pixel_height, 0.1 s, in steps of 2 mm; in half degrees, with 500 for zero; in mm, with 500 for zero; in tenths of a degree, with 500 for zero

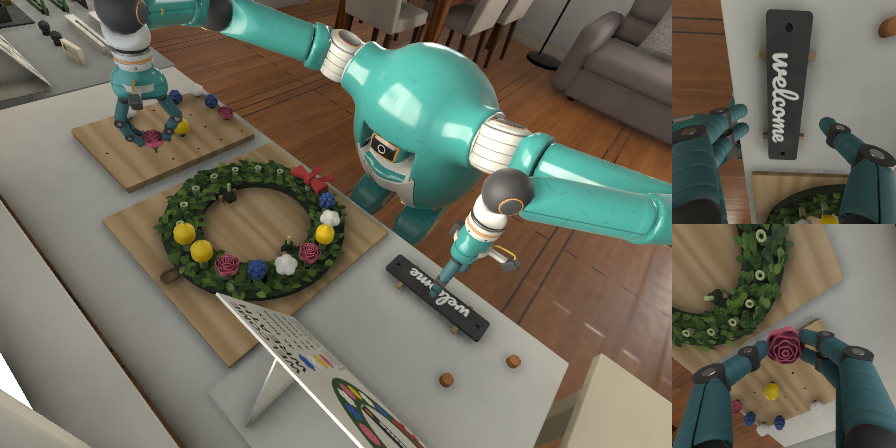R -293 488 626, 1 100 0, -95 1 -30, 31, tips 0 -24 145, 12 23 146, -12 24 146. L 320 569 407, 1 100 0, -68 1 -73, 80, tips 0 49 146, 12 -48 147, -12 -48 147. Base. Camera 1413, 12 74 67, 99 -16 0

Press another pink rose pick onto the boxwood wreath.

R158151463500499500485t500528487i500477492m500478492 L447276422500500500501t500500500i500500500m500500500 B500500500
